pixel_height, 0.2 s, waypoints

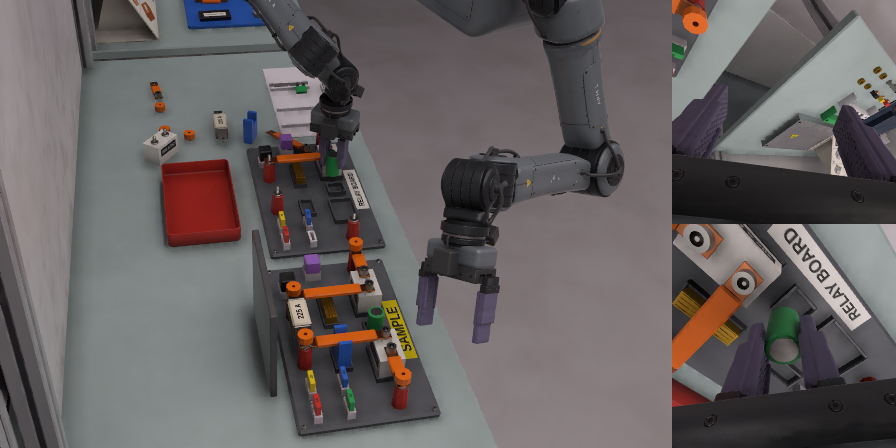R 39 1006 1517, 0 100 0, 94 0 -35, 29. L 209 861 872, -7 86 -51, 67 -34 -66, 94. Base. Camera 1098, 3 61 79, 100 -5 0

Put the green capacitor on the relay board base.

R335167072500495500471 L451324237500500500500 B500500500
